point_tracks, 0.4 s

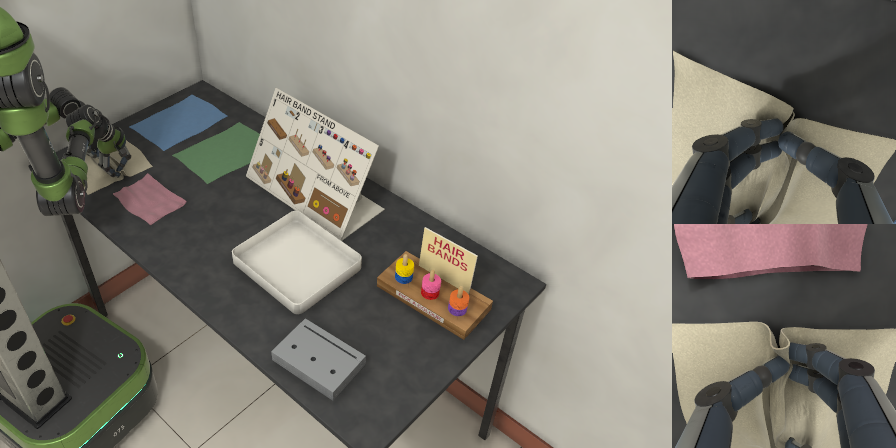R -698 -170 2249, -3 75 66, -70 46 -55, 0, tips 0 -4 141, 12 9 144, -12 10 144. L -785 -236 2319, -2 75 66, 58 -53 62, 0, tips 0 4 140, 12 -10 144, -12 -8 143. Base. Camera 2214, 0 -73 -69
0: (110.1, 138.9, 2.169)
1: (119.6, 168.6, 2.255)
2: (114.2, 171.2, 2.244)
3: (0.000, -0.004, 0.141)
4: (0.012, 0.009, 0.144)
5: (-0.012, 0.010, 0.144)
10: (89.3, 120.6, 2.240)
11: (99.3, 149.9, 2.326)
12: (94.6, 152.8, 2.313)
13: (0.000, 0.004, 0.140)
14: (0.012, -0.010, 0.144)
15: (-0.012, -0.008, 0.143)
base: (0.000, 0.000, 0.000)

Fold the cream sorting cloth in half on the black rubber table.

0: (110.8, 139.2, 2.171)
1: (120.4, 168.8, 2.256)
2: (115.0, 171.4, 2.245)
3: (0.000, 0.007, 0.136)
4: (0.012, -0.001, 0.141)
5: (-0.012, -0.002, 0.140)
10: (89.9, 120.5, 2.243)
11: (99.9, 149.8, 2.328)
12: (95.2, 152.7, 2.316)
13: (0.000, -0.005, 0.136)
14: (0.012, 0.001, 0.140)
15: (-0.012, 0.001, 0.140)
